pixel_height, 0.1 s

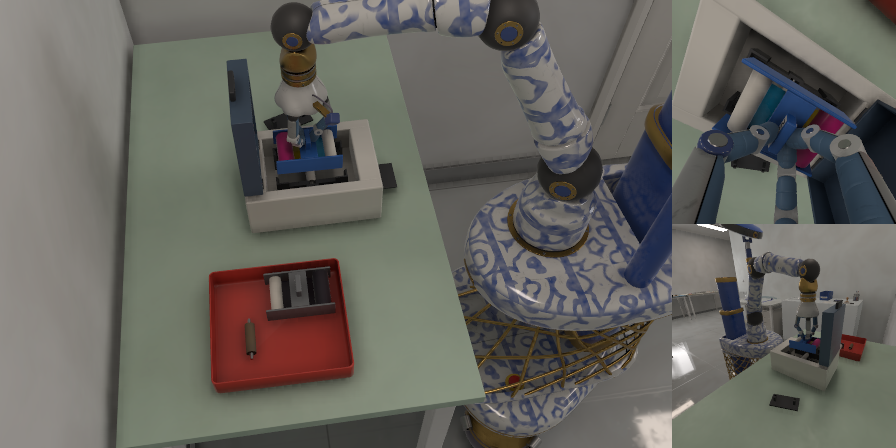R -73 965 884, 1 100 0, -99 1 -15, 5, tips 0 -14 146, 5 7 143, -6 7 143. Base. Camera 1137, -1 82 58, 100 2 0

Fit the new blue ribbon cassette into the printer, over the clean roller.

R303136166500502501495t500517491i488489491m513489490 B500500500
